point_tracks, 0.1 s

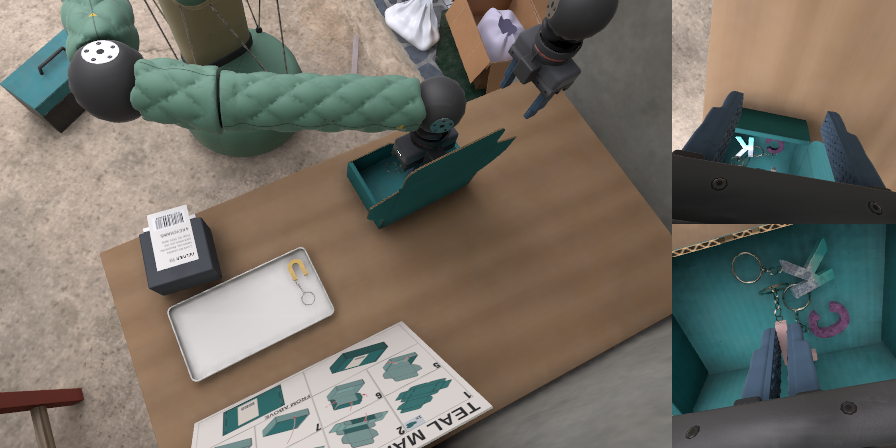R 164 -111 882, 0 39 92, 88 -43 18, 8. L 345 -240 806, -2 33 94, 47 83 -28, 66. Base. Camera 849, 2 -33 -94
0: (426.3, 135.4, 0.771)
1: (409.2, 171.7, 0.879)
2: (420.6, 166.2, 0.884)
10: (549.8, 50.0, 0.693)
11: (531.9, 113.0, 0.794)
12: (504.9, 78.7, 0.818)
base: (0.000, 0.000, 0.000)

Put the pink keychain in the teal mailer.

0: (424.2, 144.6, 0.796)
1: (408.5, 178.6, 0.905)
2: (418.6, 173.8, 0.909)
10: (550.0, 49.4, 0.693)
11: (532.1, 112.5, 0.794)
12: (505.0, 78.2, 0.818)
